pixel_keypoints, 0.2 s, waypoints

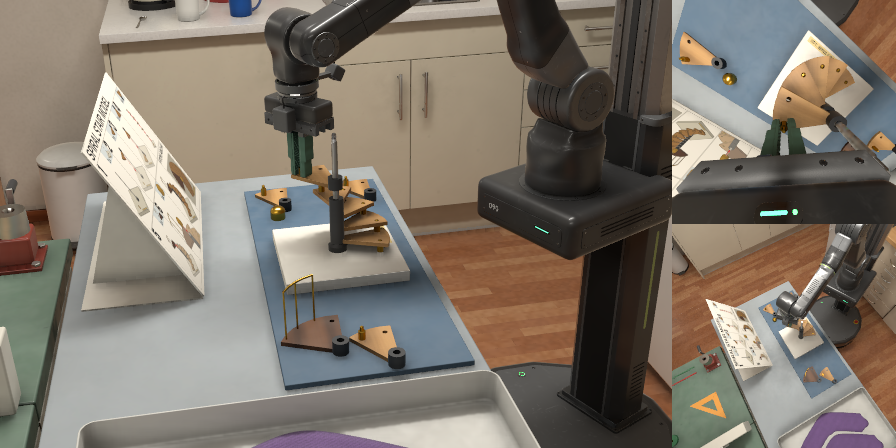R -57 -94 1451, 3 90 44, 77 26 -58, 10. Base. Camera 1572, -3 -90 -44

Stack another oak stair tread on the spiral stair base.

R462326506461426503469430507 B500500500
